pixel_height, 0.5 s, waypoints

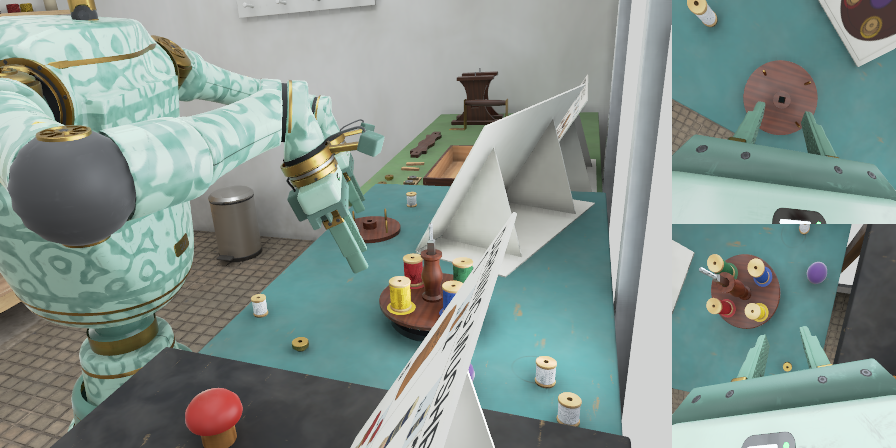R -1 310 666, 36 93 0, -3 1 -100, 44. L 12 399 1120, 35 94 -2, -5 0 -100, 52. Base. Camera 472, -3 37 93, 100 9 0

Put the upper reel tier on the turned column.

R308289137500508502500 L358201072 B500500500
